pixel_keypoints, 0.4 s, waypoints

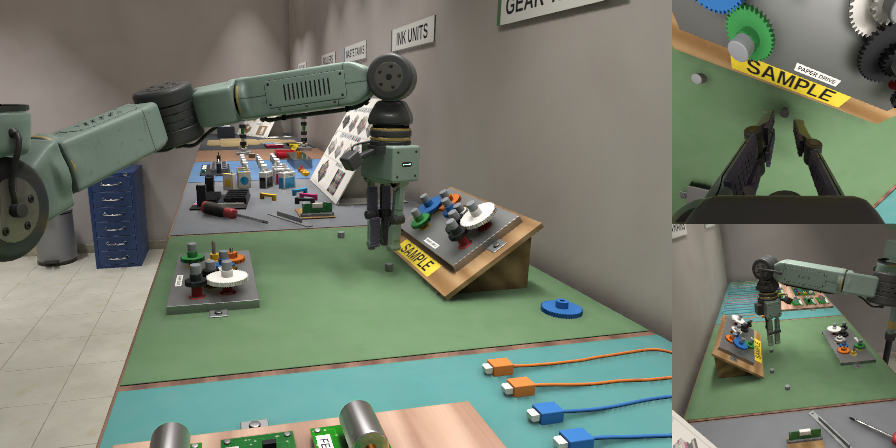R 81 21 871, -1 98 22, 53 19 -83, 24. Base. Camera 1102, 0 -97 -23

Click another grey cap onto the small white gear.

R554414504544521505561531505 B500500500
